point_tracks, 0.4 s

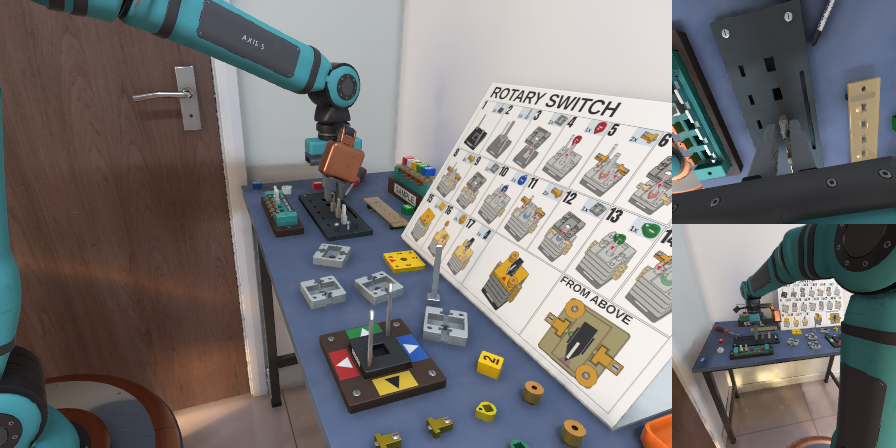R -5 -65 864, 0 92 40, 95 -13 29, 15. Camera 1119, 0 -91 -40
0: (332.3, 137.7, 0.815)
1: (325.0, 193.9, 0.859)
2: (340.1, 192.2, 0.869)

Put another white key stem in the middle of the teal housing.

0: (332.3, 138.4, 0.816)
1: (328.2, 194.2, 0.862)
2: (336.9, 193.2, 0.867)
